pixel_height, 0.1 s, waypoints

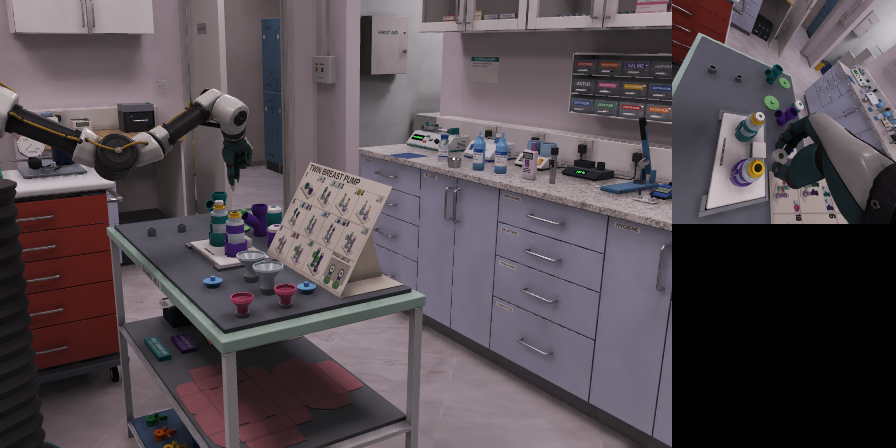R -290 365 1862, 0 100 -1, -3 1 100, 17, tips 15 30 124, 24 63 125, 6 62 125, -10 43 56, -22 42 51. Base. Camera 613, 0 26 97, 100 0 0

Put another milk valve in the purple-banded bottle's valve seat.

R232178248500500500486t501511498i499494498m500497499r500500500l500500500 B500499500
